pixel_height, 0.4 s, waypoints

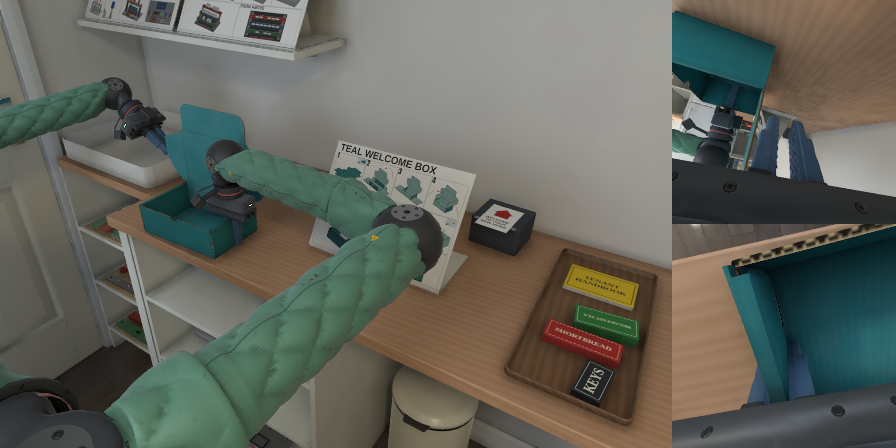R -241 646 1019, 0 100 0, -85 0 52, 9. L -456 514 1272, 70 61 -36, 43 4 90, 12. Base. Camera 661, 0 51 86, 100 -1 0

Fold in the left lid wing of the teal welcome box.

R234239010500500501495 L169153144502510493519 B500500500
